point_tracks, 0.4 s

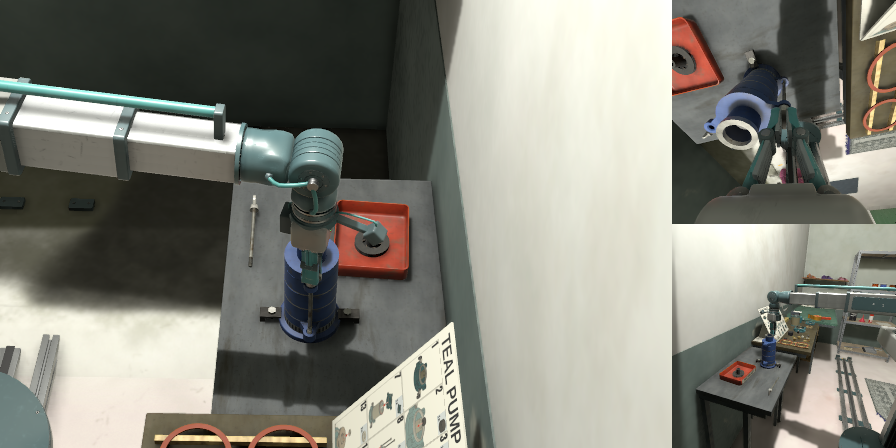R -37 72 1423, -4 68 74, -24 71 -66, 5. Base. Camera 1252, 4 -68 -73
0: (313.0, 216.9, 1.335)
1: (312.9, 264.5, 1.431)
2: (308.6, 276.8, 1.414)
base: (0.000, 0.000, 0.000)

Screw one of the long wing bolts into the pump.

0: (312.9, 216.8, 1.334)
1: (312.9, 265.8, 1.429)
2: (308.6, 275.3, 1.416)
